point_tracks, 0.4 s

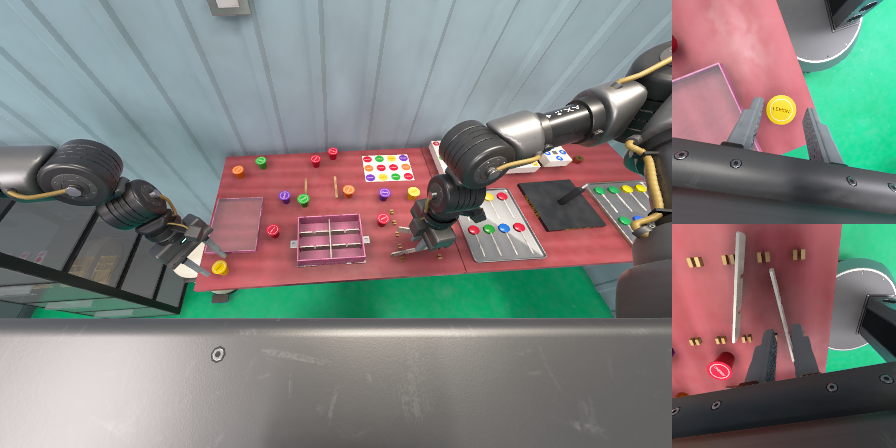R 214 48 589, 0 50 86, 23 84 -49, 18. L -305 95 561, 29 62 72, -51 74 -44, 45. Base. Head 0 60. Camera 598, 0 -50 -86
0: (435.0, 217.0, 0.486)
1: (414.4, 235.1, 0.598)
2: (420.4, 247.9, 0.580)
10: (172.3, 232.8, 0.474)
11: (201.7, 272.5, 0.547)
12: (221.3, 251.1, 0.575)
base: (0.000, 0.000, 0.000)
head: (-0.001, 1.041)

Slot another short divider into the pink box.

0: (428.1, 226.1, 0.519)
1: (411.1, 244.4, 0.627)
2: (414.0, 250.9, 0.618)
10: (172.2, 232.8, 0.474)
11: (201.7, 272.6, 0.547)
12: (221.2, 251.1, 0.575)
